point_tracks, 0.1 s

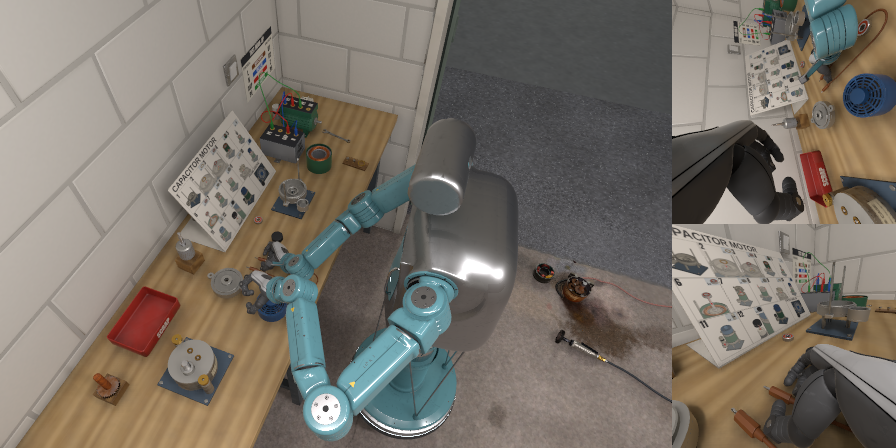R -255 125 1577, -72 39 58, 6 -79 61, 13, tips 18 27 106, 18 68 107, 6 43 74. L -246 205 1211, -68 62 39, 35 74 -57, 14, tips 17 -26 107, 17 -68 108, 6 -44 75. Base. Camera 1323, 2 -61 -79
0: (283.9, 246.6, 1.508)
1: (260.6, 263.2, 1.567)
2: (262.1, 255.2, 1.587)
3: (0.018, 0.027, 0.106)
4: (0.018, 0.068, 0.107)
5: (0.006, 0.043, 0.074)
10: (270.8, 273.8, 1.164)
11: (244.3, 305.4, 1.201)
12: (241.2, 294.5, 1.221)
13: (0.017, -0.026, 0.107)
14: (0.017, -0.068, 0.108)
15: (0.006, -0.044, 0.075)
base: (0.000, 0.000, 0.000)

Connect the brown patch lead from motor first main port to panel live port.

0: (284.0, 246.8, 1.510)
1: (261.1, 261.8, 1.573)
2: (262.0, 257.0, 1.585)
3: (0.019, 0.041, 0.101)
4: (0.020, 0.056, 0.102)
5: (0.006, 0.043, 0.072)
10: (270.6, 273.8, 1.164)
11: (244.2, 305.4, 1.201)
12: (241.1, 294.4, 1.221)
14: (0.017, -0.068, 0.107)
15: (0.006, -0.043, 0.074)
